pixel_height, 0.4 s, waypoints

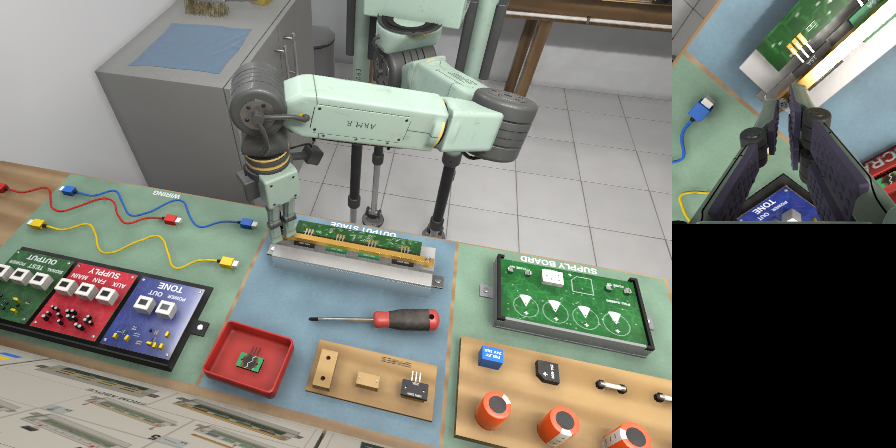R -100 546 469, 0 100 0, 53 0 -85, 8. Camera 622, -1 75 66, 100 1 0

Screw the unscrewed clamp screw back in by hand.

R279227078500459500515
